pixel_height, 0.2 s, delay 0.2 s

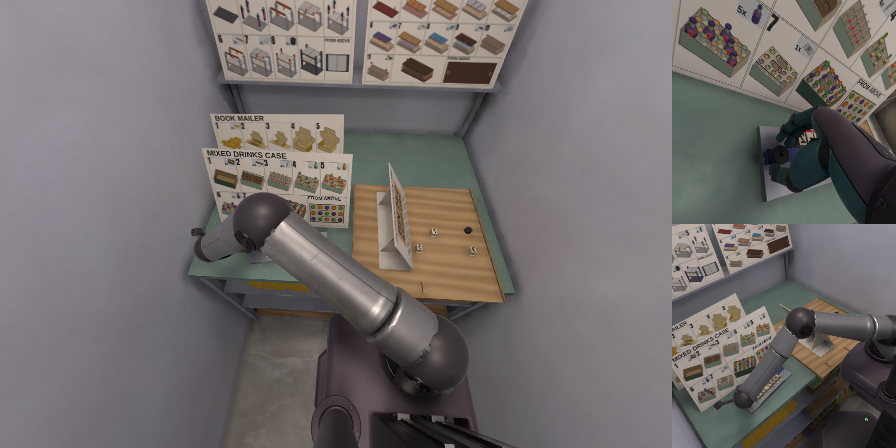R -301 798 418, 1 100 4, 46 -4 89, 32, tips 15 23 124, 24 70 125, 6 70 125, -10 41 61, -22 40 56. Base. Head 3 57. Camera 841, 0 84 54, 100 0 0

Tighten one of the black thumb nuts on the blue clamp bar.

R253244044500409500501t500500500i500500500m500501500r500500503l500499504 B500500500
